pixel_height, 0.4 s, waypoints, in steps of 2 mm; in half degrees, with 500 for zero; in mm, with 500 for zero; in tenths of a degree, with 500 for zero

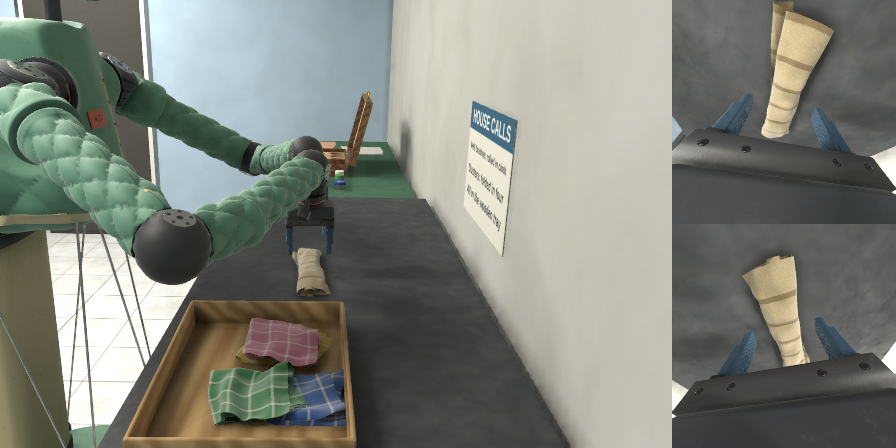R -54 486 1383, -2 98 18, -100 0 -9, 82. L -67 485 1515, 2 96 -27, 100 0 9, 82. Base. Camera 1431, 1 29 96, 100 -2 0

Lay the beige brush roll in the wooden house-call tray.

R311259457500499501500 L308242455500500500500 B500500500
